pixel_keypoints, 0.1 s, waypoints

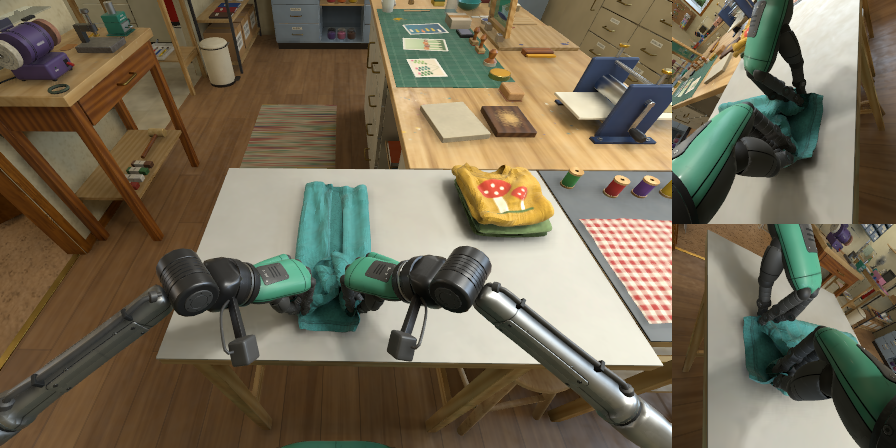R 38 142 541, -8 62 78, -81 -49 31, 0, tips 15 41 125, 22 54 127, 2 50 125, -12 47 121, -28 49 109. L -63 145 536, 8 62 78, -82 49 -30, 0, tips 13 -41 125, 22 -51 126, 2 -49 125, -13 -47 121, -27 -49 109. Base. Head 0 46. Camera 1389, 0 -66 -75

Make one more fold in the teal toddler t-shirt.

R533560479526618483517608483t507543473i496471486m504487492r500501501l500500500 L448563481456623481469610484t508457474i496527486m503513493r500500500l499499500 B499499500 E504500
